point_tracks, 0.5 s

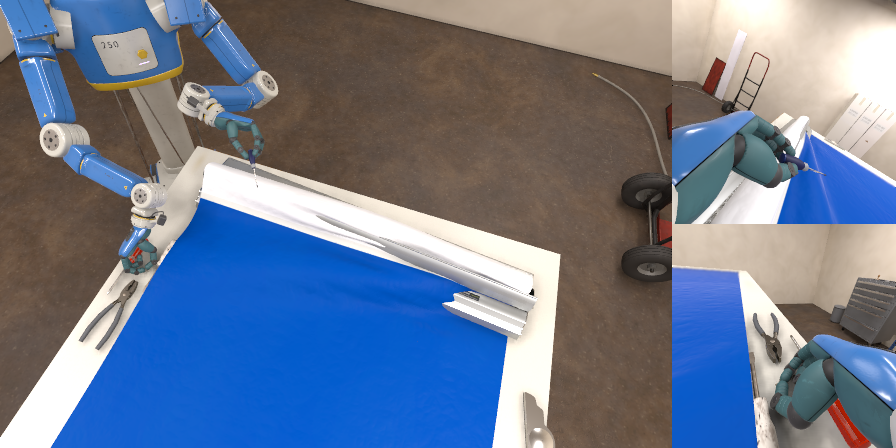R -542 137 1259, 28 85 46, -84 44 -31, 0, tips 18 37 105, 19 53 107, 6 44 72. L -231 -188 1181, 30 94 -16, -94 27 -21, 7, tips 15 -36 124, 24 -58 124, 6 -58 125. Base. Camera 1161, 4 -52 -85
0: (124.7, 236.0, 1.205)
1: (148.9, 269.2, 1.262)
2: (142.0, 272.5, 1.256)
3: (0.018, 0.037, 0.105)
4: (0.019, 0.053, 0.107)
5: (0.006, 0.044, 0.072)
10: (237.1, 112.6, 1.200)
11: (244.1, 154.0, 1.178)
12: (254.0, 151.6, 1.184)
13: (0.015, -0.036, 0.124)
14: (0.024, -0.058, 0.124)
15: (0.006, -0.058, 0.125)
base: (0.000, 0.000, 0.000)

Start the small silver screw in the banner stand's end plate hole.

0: (124.8, 236.5, 1.206)
1: (149.0, 269.6, 1.264)
2: (142.2, 272.9, 1.258)
3: (0.018, 0.038, 0.105)
4: (0.019, 0.051, 0.107)
5: (0.006, 0.044, 0.069)
10: (237.1, 112.8, 1.200)
11: (245.4, 153.9, 1.179)
12: (252.7, 152.1, 1.183)
13: (0.018, -0.054, 0.117)
14: (0.022, -0.049, 0.121)
15: (0.005, -0.050, 0.122)
